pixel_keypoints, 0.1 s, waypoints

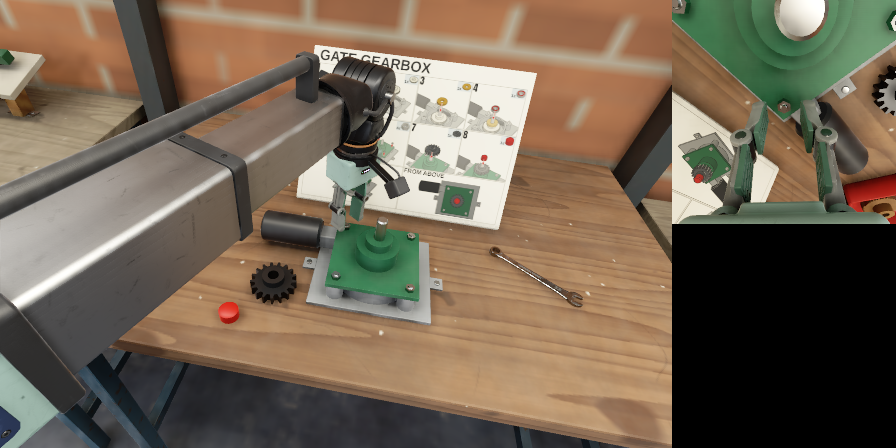R 20 -14 662, -6 73 68, -74 42 -52, 32. Base. Camera 512, 6 -73 -68

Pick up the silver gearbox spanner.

R561373444559460452538478450 B500500500
